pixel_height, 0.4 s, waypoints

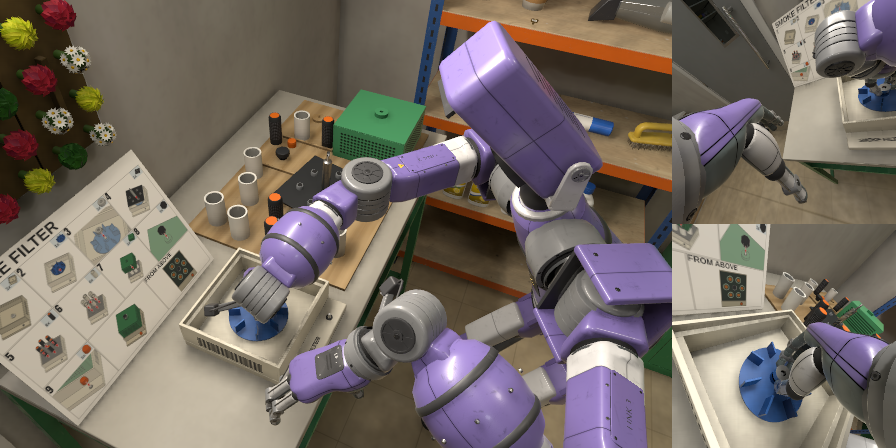R -126 828 564, -2 100 2, -13 -2 99, 18, tips 13 30 124, 24 63 125, 6 63 125, -10 43 56. L -3 679 314, 0 100 0, 99 0 12, 96, tips 15 12 123, 21 -106 124, 4 -106 125, -13 -107 122. Base. Camera 882, 3 72 70, 100 -4 0

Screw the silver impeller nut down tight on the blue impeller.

R257307054500499499485t504508498i499496499m500497499r500500500 L316395202 B500500500
